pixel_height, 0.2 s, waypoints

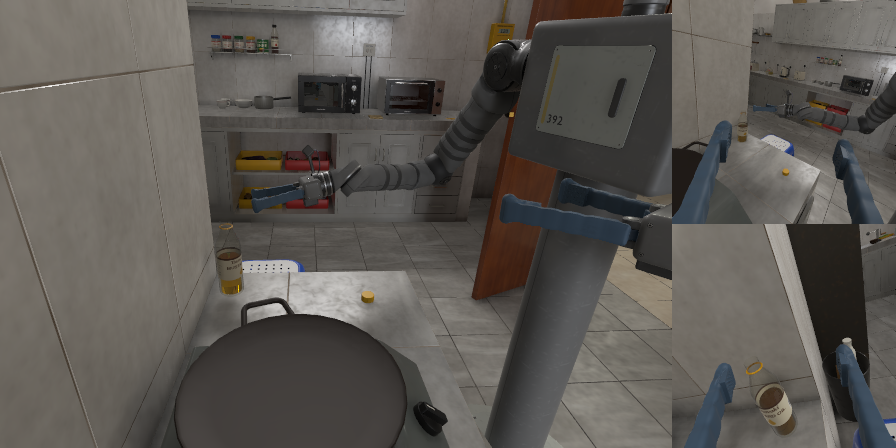R -189 349 913, -95 18 -24, -21 16 96, 124. L 267 164 459, -58 7 81, 82 2 58, 124. Camera 569, 1 41 91, 100 -3 0

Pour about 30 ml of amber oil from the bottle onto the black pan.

R258217188513499486500 L541199405500500500500
